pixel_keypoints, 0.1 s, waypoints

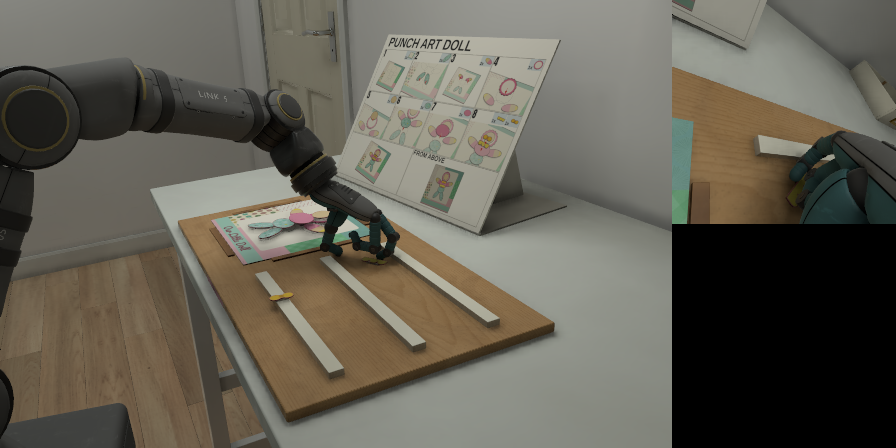R 31 48 806, 4 93 35, 93 9 -35, 31, tips 13 10 91, 13 70 91, 5 36 62. Camera 1129, -7 -93 -36

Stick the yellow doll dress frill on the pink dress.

R516409492506534492538539496t500500500i500498500m500500500
